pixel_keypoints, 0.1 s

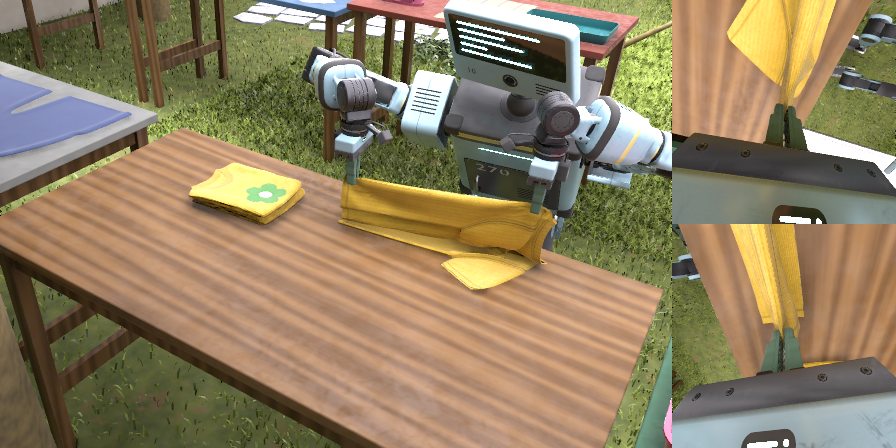R 39 -108 1586, -2 84 54, -44 48 -76, 4. L 420 -37 1407, -3 84 54, 43 -48 76, 4. Base. Camera 881, 3 -84 -54

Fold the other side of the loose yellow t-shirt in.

R516366499517431500511440497 L708409499697481498695487501
